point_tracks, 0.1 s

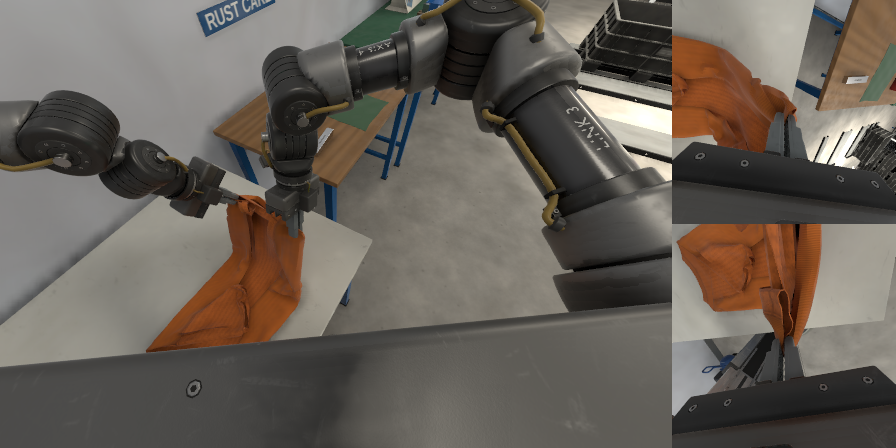R -89 13 521, -8 75 65, 50 -54 68, 5. L -253 -62 570, 26 10 96, 46 -89 -3, 3. Base. Head -5 58. Camera 733, 0 -53 -85
0: (292.6, 181.8, 0.442)
1: (291.1, 232.2, 0.512)
2: (298.0, 226.0, 0.529)
10: (187.1, 184.1, 0.454)
11: (232.1, 192.8, 0.569)
12: (227.8, 201.4, 0.570)
base: (0.000, 0.000, 0.000)
head: (-0.088, 1.013)

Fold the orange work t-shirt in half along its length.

0: (292.7, 176.2, 0.450)
1: (291.6, 226.3, 0.521)
2: (297.6, 221.0, 0.536)
10: (188.8, 178.7, 0.462)
11: (232.8, 188.6, 0.577)
12: (228.9, 196.5, 0.578)
base: (-0.011, 0.000, 0.000)
